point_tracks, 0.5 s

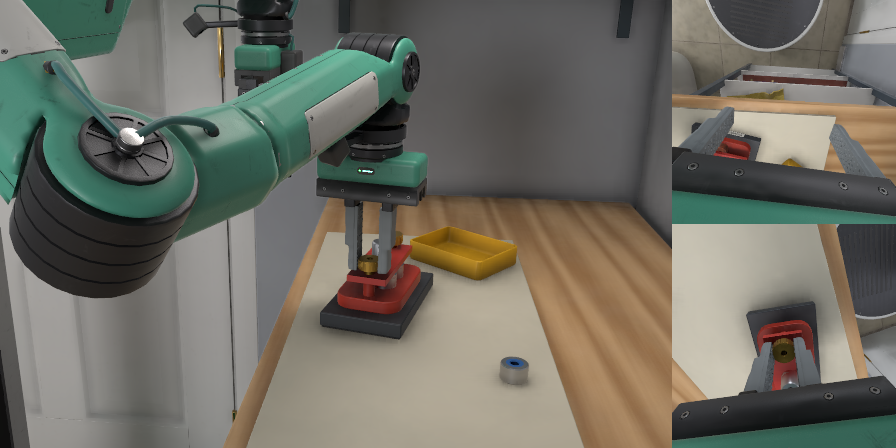R 38 39 829, -1 95 31, -95 -11 30, 23. L -91 -115 987, -1 95 31, 23 -30 93, 110. Camera 382, 1 -95 -31
0: (371.7, 152.5, 0.791)
1: (387.5, 260.6, 0.823)
2: (350.4, 255.8, 0.835)
10: (264.9, 43.1, 0.949)
11: (280.8, 127.0, 1.047)
12: (250.1, 146.2, 0.927)

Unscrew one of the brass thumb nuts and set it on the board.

0: (371.7, 152.3, 0.792)
1: (377.1, 256.9, 0.833)
2: (360.5, 259.0, 0.826)
10: (264.7, 43.1, 0.949)
11: (280.8, 127.0, 1.047)
12: (250.1, 146.2, 0.927)
